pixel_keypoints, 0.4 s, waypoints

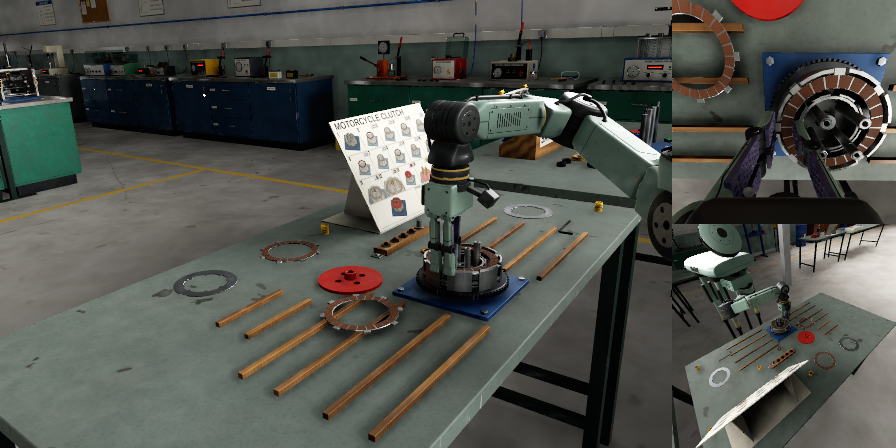R 198 65 1016, 3 95 31, 62 -27 74, 22. Base. Camera 468, -4 -95 -31

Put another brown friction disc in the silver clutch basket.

R611456501602561495617546506 B500500500
